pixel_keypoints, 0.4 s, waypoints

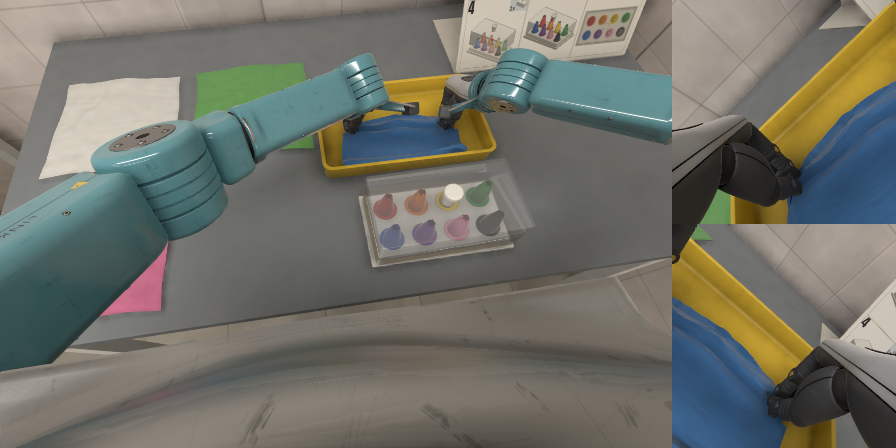R 229 -213 673, 0 41 91, -6 -91 41, 0, tips 14 42 125, 21 47 124, 6 51 126. L 33 -205 669, 0 41 91, 14 90 -41, 0, tips 16 -38 125, 22 -50 125, 5 -44 125. Base. Head -9 66. Camera 547, 0 -41 -91

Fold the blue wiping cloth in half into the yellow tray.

R634260473612341477610330477t505533483i497481489m500488493 L518268471515351473513336477t503466483i496523488m500509495 B500500500 E500500
